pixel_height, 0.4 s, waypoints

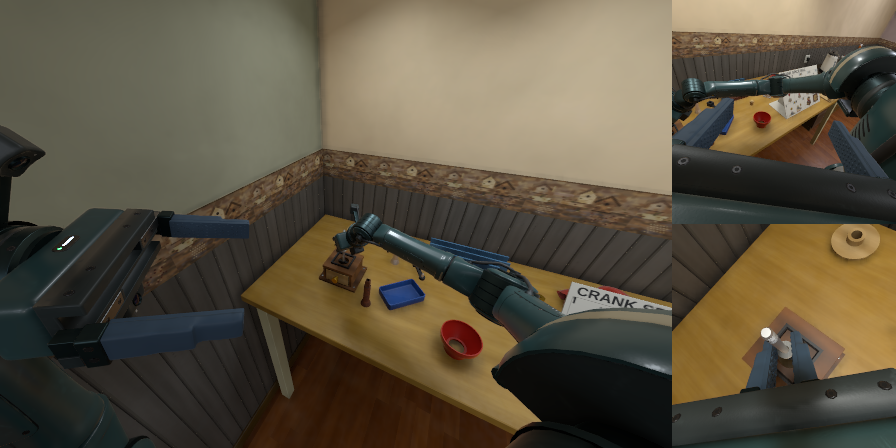R 27 481 605, -26 76 60, 92 0 40, 17. L -94 145 154, 94 22 27, 27 2 -96, 110. Base. Camera 613, 0 54 84, 100 0 0

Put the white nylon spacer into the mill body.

R343254091500500500492 L232265468
